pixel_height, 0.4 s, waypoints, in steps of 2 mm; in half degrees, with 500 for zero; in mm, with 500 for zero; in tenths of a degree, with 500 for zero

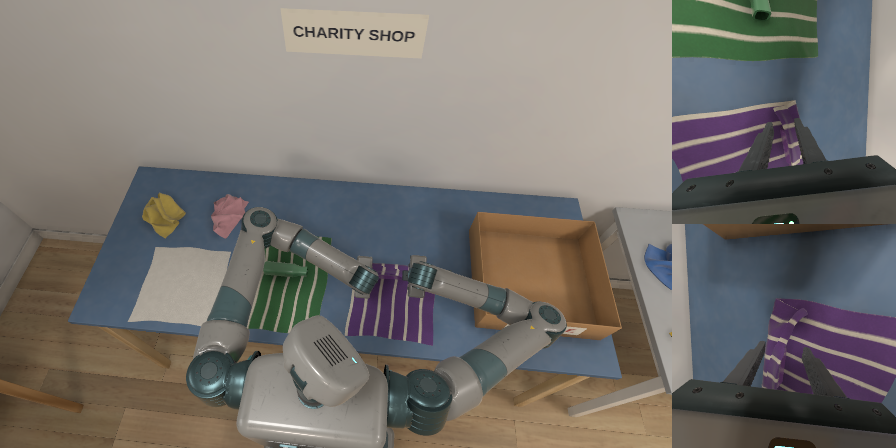R 240 1328 612, 4 91 41, -9 41 -91, 68. L 73 1328 623, 5 88 48, 9 -48 87, 39. Base. Camera 2245, -1 85 53, 100 2 0

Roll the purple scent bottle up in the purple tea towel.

R409272462492500501500 L362270462493500501500 B500500500
